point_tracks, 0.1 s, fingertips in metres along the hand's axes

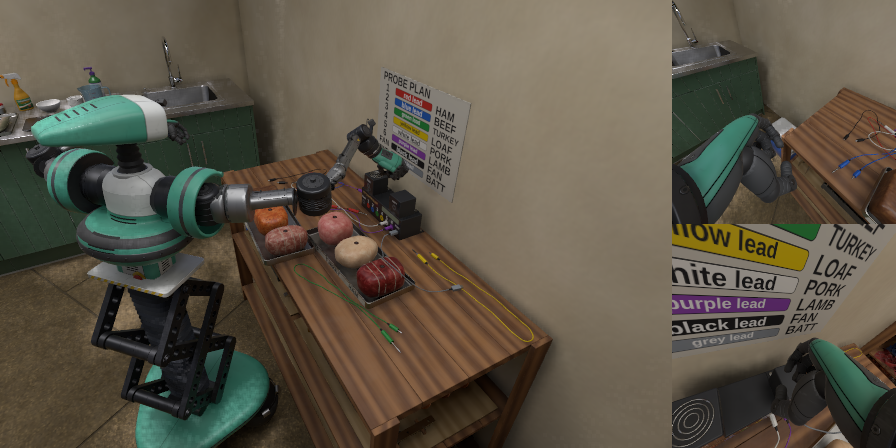R 207 -171 1447, 15 62 77, 95 13 -28, 11, tips 17 29 107, 17 66 108, 6 43 74, -10 40 66, -22 40 59. L -608 -336 1636, 59 67 45, 3 54 -84, 11, tips 17 -28 106, 17 -66 108, 6 -44 74, -10 -40 66, -21 -39 60. Base. Camera 905, 0 -82 -57
0: (390.8, 150.7, 1.354)
1: (387.8, 175.4, 1.451)
2: (396.3, 176.2, 1.442)
3 thumb: (0.017, 0.029, 0.107)
4 index: (0.017, 0.066, 0.108)
5 middle: (0.006, 0.043, 0.074)
6 ring: (-0.010, 0.040, 0.066)
7 little: (-0.022, 0.040, 0.059)
10: (163.8, 117.9, 1.582)
11: (185.6, 142.4, 1.623)
12: (187.8, 139.6, 1.649)
13 thumb: (0.017, -0.028, 0.106)
14 index: (0.017, -0.066, 0.108)
15 middle: (0.006, -0.044, 0.074)
16 ring: (-0.010, -0.040, 0.066)
17 little: (-0.021, -0.039, 0.060)
base: (0.000, 0.000, 0.000)

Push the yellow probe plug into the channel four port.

0: (390.9, 150.9, 1.354)
1: (387.9, 175.5, 1.451)
2: (396.3, 176.3, 1.442)
4 index: (0.017, 0.065, 0.108)
7 little: (-0.021, 0.040, 0.059)
10: (163.8, 117.9, 1.582)
11: (185.6, 142.4, 1.622)
12: (187.8, 139.6, 1.649)
13 thumb: (0.016, -0.028, 0.106)
15 middle: (0.006, -0.043, 0.074)
17 little: (-0.021, -0.039, 0.059)
base: (-0.034, -0.035, 0.016)
